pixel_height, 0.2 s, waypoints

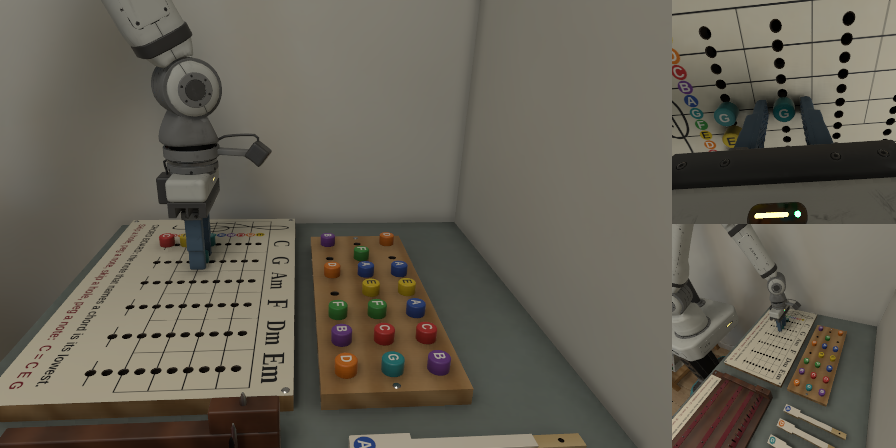R -182 292 618, 0 100 0, 7 0 -100, 34. Camera 305, 1 37 93, 100 -2 0

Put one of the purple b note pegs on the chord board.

R199249018500500500500
